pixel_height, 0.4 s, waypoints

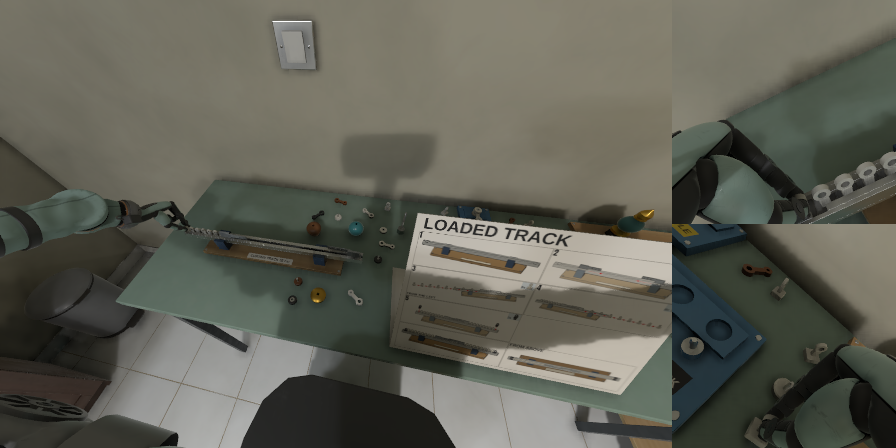R 602 515 252, -19 97 -15, 14 18 97, 0, tips 13 33 104, 14 44 105, 5 37 52. L -435 473 389, 36 93 -3, -5 -1 -100, 0, tips 13 -31 104, 14 -42 105, 6 -38 52. Base. Head 11 41. Camera 543, -3 78 63, 100 3 0

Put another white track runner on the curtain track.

R593270035500501500500t501507497i501494498m500500501 L185225070500500501500t501497500i500502500m500501501 B500500500 E495501
